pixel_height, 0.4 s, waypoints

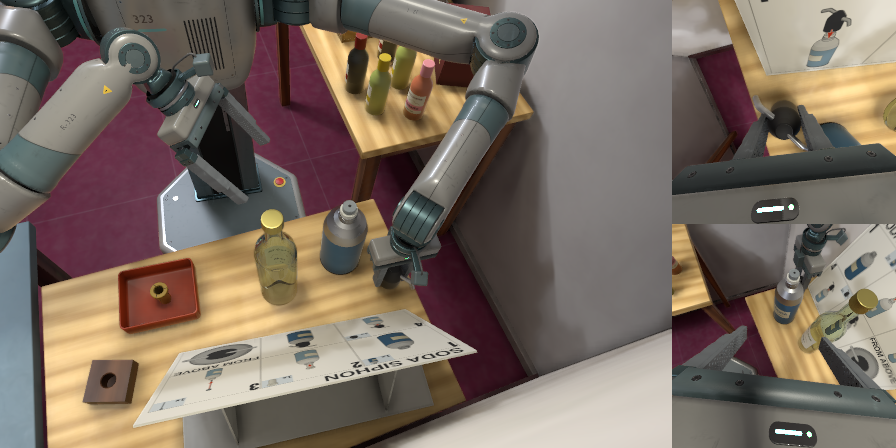R -106 647 475, 60 79 -14, -20 -2 -98, 128. L 186 875 361, 0 100 -1, -97 0 -26, 49. Base. Camera 922, 7 87 49, 100 -8 0

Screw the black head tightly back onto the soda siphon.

R285170227490530478500 L400254158501441500490 B500500500
